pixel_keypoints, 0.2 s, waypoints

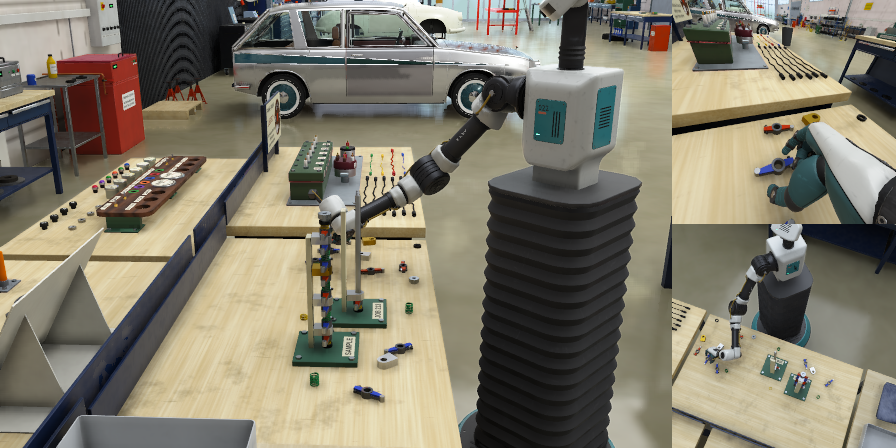R -22 61 2294, -37 72 59, 65 -25 72, 31, tips 15 15 124, 15 78 125, 6 44 74, -10 40 66, -21 39 60. Base. Camera 1587, -1 -95 -32

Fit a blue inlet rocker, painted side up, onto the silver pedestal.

R506487501486529500498522503t500500500i500500500m500500500r500500500l500500500 B500500500
